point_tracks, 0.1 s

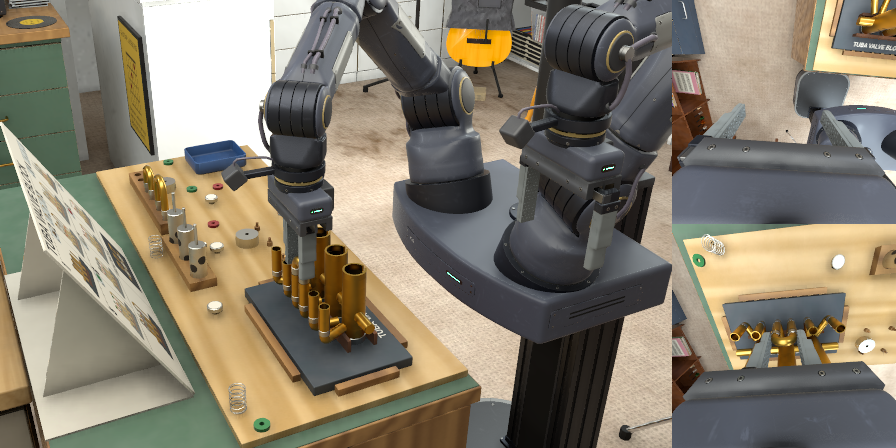R -50 53 1120, -1 88 48, -44 -43 79, 36. L 257 11 936, -1 88 48, -44 -44 79, 110. Base. Camera 1583, 1 -88 -48
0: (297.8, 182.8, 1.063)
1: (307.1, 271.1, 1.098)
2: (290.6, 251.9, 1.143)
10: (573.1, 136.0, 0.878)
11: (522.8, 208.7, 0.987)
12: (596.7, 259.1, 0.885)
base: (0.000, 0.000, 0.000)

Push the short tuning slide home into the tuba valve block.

0: (298.1, 193.3, 1.071)
1: (302.3, 274.0, 1.121)
2: (296.5, 267.1, 1.136)
10: (572.9, 136.4, 0.878)
11: (522.6, 209.1, 0.987)
12: (596.5, 259.5, 0.885)
